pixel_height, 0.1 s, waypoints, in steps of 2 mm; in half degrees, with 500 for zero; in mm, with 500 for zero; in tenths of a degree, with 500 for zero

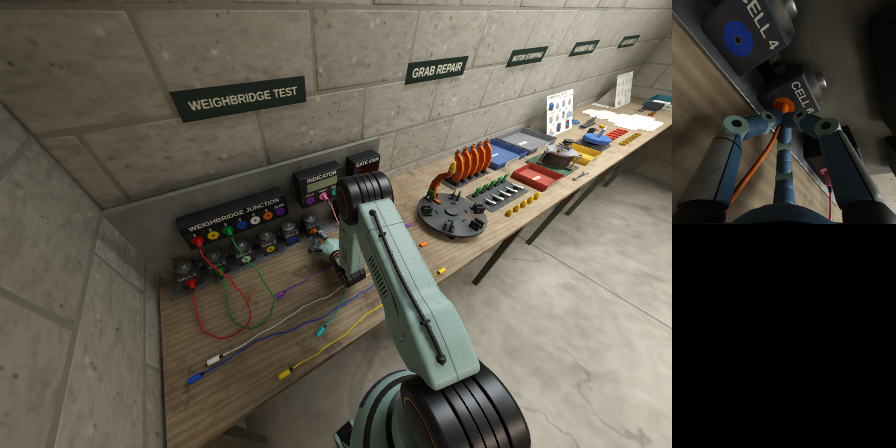R -77 674 638, -51 16 85, 70 -49 52, 2, tips 0 -9 146, 3 3 144, -11 7 146. Base. Camera 1567, 0 69 72, 100 0 0

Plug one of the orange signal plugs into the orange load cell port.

R317235447500499499498t500506497i497497498m509494496 B499500500
